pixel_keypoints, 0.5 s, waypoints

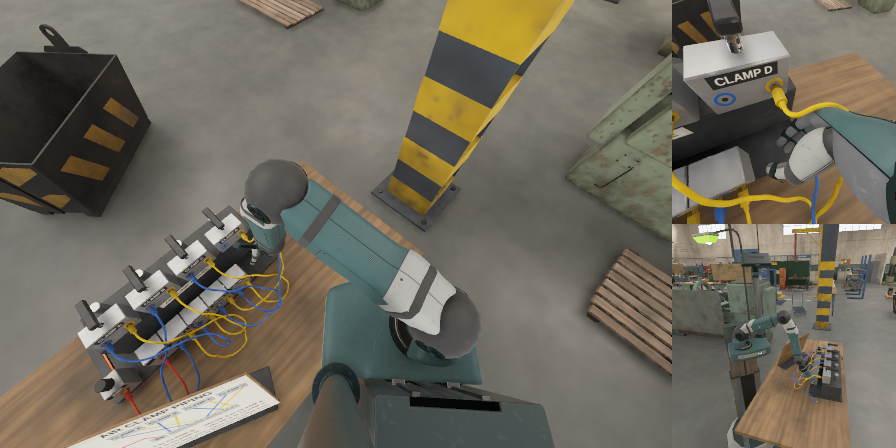R -295 120 909, -47 70 54, -3 -63 78, 28, tips 15 25 124, 21 68 125, 5 68 125. Base. Head 3 63. Camera 1812, 0 -45 -89

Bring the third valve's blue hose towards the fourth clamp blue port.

R428513485417556480421539491t501500500m500500500 B500500500
